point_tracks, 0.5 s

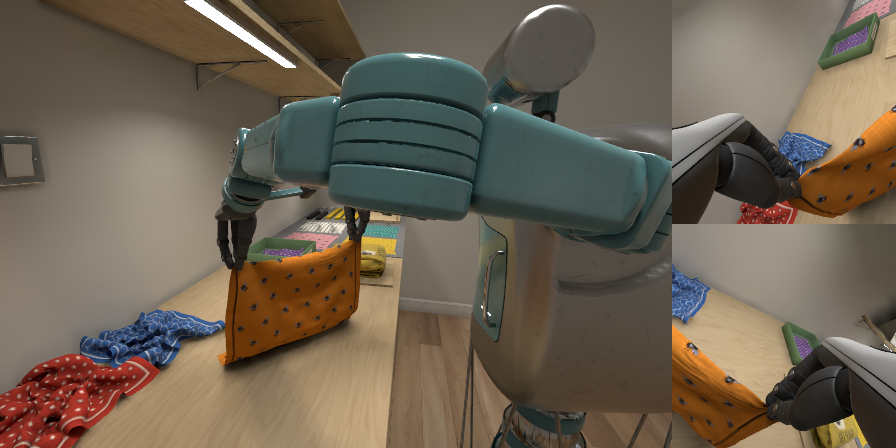R 46 27 777, -7 95 29, -65 -27 72, 0, tips 15 41 125, 23 50 126, 4 50 125. L -176 65 593, -8 95 29, 65 27 -71, 0, tips 14 -39 125, 20 -51 126, 4 -50 125. Base. Camera 1220, 1 -98 -22
0: (359.5, 183.7, 0.742)
1: (357.6, 235.8, 0.770)
2: (351.7, 233.3, 0.784)
3: (0.015, 0.041, 0.125)
4: (0.023, 0.050, 0.126)
5: (0.004, 0.050, 0.125)
10: (235.3, 193.7, 0.558)
11: (238.6, 261.6, 0.586)
12: (233.7, 257.7, 0.600)
13: (0.014, -0.039, 0.125)
14: (0.020, -0.051, 0.126)
15: (0.004, -0.050, 0.125)
base: (0.000, 0.000, 0.000)

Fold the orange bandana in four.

0: (370.0, 202.5, 0.725)
1: (370.7, 256.1, 0.745)
2: (364.4, 253.8, 0.760)
3: (0.016, 0.056, 0.120)
4: (0.020, 0.040, 0.122)
5: (0.004, 0.046, 0.123)
10: (245.1, 219.7, 0.542)
11: (251.1, 290.0, 0.562)
12: (245.6, 286.2, 0.577)
13: (0.017, -0.055, 0.119)
14: (0.020, -0.040, 0.122)
15: (0.004, -0.047, 0.123)
